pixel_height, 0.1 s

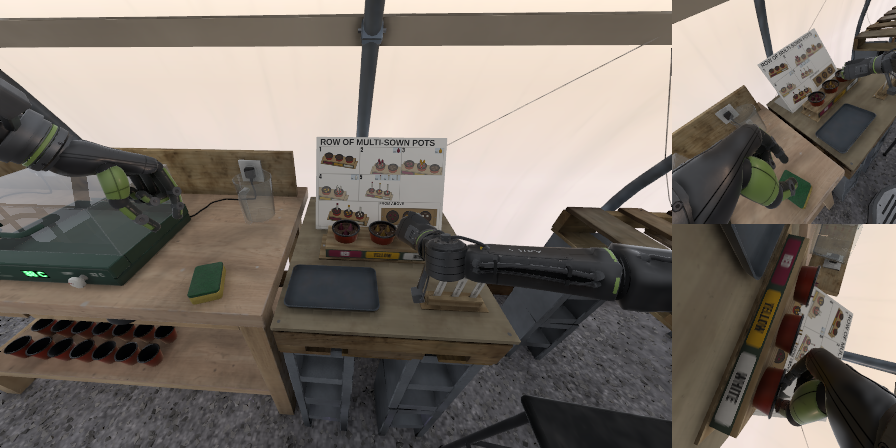R 231 378 480, 61 43 66, -73 -1 68, 2, tips 13 35 124, 16 60 126, 7 44 68, -10 41 61, -21 40 55. L -285 209 308, 24 97 -11, -40 -1 -92, 12, tips 15 -28 124, 15 -66 125, 6 -43 75, -10 -40 66, -21 -39 60. Base. Camera 461, 0 58 81, 100 0 0

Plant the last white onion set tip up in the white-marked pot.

R420233082500500500505t500495500i500504500m500500500r500500501l501500500 L164216253500500500501t500500500i499500500m500500500r500500500l501500500 B500500500
